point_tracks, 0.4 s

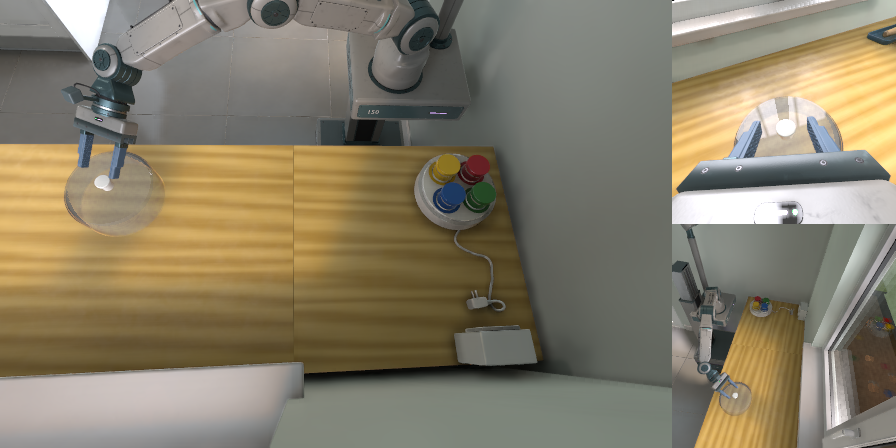R -531 -126 746, -33 92 21, -94 -34 4, 65. Camera 827, 8 -34 -94
0: (107.9, 113.6, 0.720)
1: (115.4, 173.0, 0.744)
2: (80.9, 160.2, 0.748)

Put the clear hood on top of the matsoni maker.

0: (110.8, 129.8, 0.746)
1: (117.8, 186.8, 0.770)
2: (84.4, 174.3, 0.773)
